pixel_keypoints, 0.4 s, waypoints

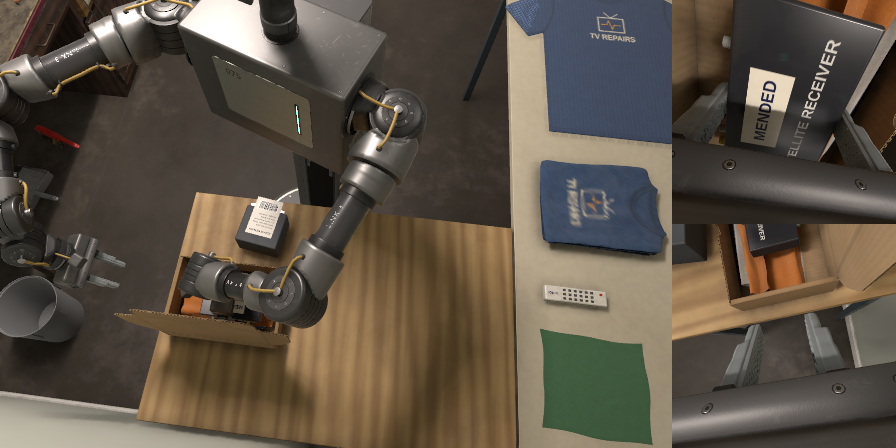R -521 119 1113, 55 38 74, -12 92 -38, 40. L -272 204 1248, 0 38 92, 12 -92 38, 94. Base. Camera 1295, 1 -39 -92

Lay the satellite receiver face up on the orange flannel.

R231548500 L389592516402583512396637517 B500500500
